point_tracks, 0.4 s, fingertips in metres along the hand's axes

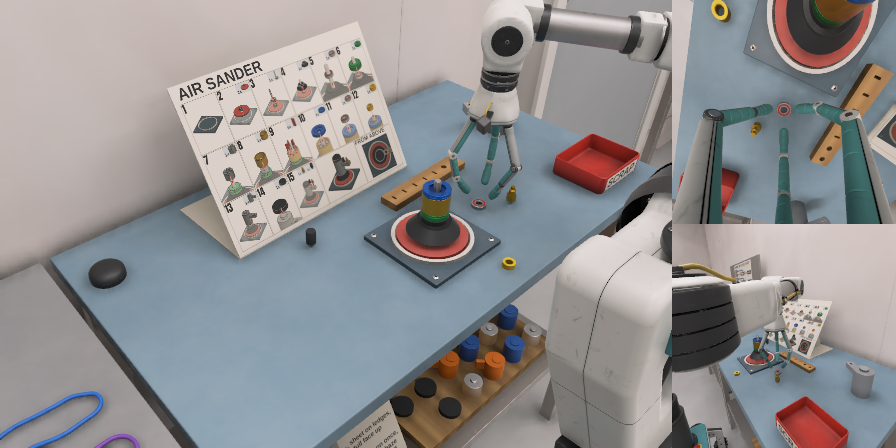R 268 -69 1147, 1 79 62, -59 -50 64, 39, tips 0 -26 199, 22 13 199, -23 13 200. Base. Camera 705, -1 -78 -62
0: (490.0, 128.3, 1.073)
1: (492.6, 193.2, 1.128)
2: (468.9, 178.4, 1.166)
3 thumb: (0.000, -0.026, 0.199)
4 index: (0.022, 0.013, 0.199)
5 middle: (-0.023, 0.013, 0.200)
base: (0.000, 0.000, 0.000)

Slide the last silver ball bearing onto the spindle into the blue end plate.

0: (489.4, 134.8, 1.081)
1: (492.1, 198.9, 1.136)
2: (468.4, 183.7, 1.174)
4 index: (0.023, 0.013, 0.199)
5 middle: (-0.023, 0.013, 0.199)
